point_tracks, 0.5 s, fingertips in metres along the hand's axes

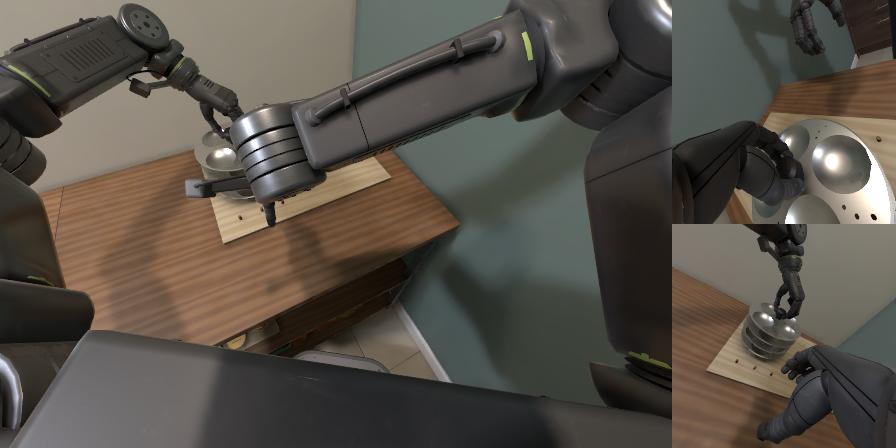R -110 -37 405, -17 57 80, -19 -82 55, 64, tips 12 1 105, 18 77 105, 3 77 105, -11 78 102, -23 77 91. L -239 -206 549, 0 55 83, -100 -7 5, 24, tips 16 -20 104, 20 -56 105, 4 -56 104, -8 -36 47, -18 -35 43. Base. Camera 501, 0 -55 -83
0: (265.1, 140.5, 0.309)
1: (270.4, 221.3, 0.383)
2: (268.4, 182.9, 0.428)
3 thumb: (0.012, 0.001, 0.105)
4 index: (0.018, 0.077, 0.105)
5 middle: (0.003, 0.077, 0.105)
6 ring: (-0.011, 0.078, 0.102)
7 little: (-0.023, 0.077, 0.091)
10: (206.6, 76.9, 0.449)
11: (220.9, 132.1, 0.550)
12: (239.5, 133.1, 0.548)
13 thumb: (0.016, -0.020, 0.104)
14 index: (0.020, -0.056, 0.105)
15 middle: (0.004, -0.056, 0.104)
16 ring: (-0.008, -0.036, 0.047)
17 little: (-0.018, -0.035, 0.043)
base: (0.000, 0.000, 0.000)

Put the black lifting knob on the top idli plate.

0: (265.5, 139.9, 0.311)
1: (270.6, 220.8, 0.384)
2: (268.6, 182.3, 0.430)
5 middle: (0.003, 0.078, 0.105)
6 ring: (-0.010, 0.078, 0.102)
7 little: (-0.023, 0.079, 0.090)
10: (206.7, 75.8, 0.449)
11: (219.2, 132.3, 0.548)
12: (240.8, 131.4, 0.550)
13 thumb: (0.016, -0.017, 0.104)
14 index: (0.019, -0.059, 0.105)
15 middle: (0.004, -0.059, 0.105)
16 ring: (-0.009, -0.035, 0.047)
